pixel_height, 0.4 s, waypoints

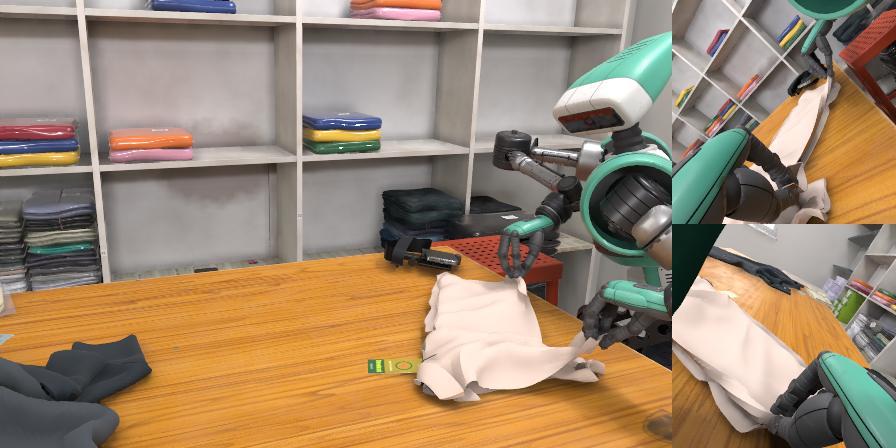R 389 435 1188, -20 94 -28, -95 -26 -18, 0, tips 14 34 126, 20 48 125, 4 50 126, -13 47 122, -28 49 110. L 423 416 852, -34 90 29, 46 42 -78, 0, tips 15 -37 125, 22 -52 126, 9 -52 126, -13 -47 121, -27 -49 109. Camera 484, 0 27 96, 100 -1 0

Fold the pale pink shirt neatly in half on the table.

R520278038502500493500t503526490i500488495m500492496r500500500l500500500 L604348048500500500501t506453471i496527486m496514492r500500500l500500500
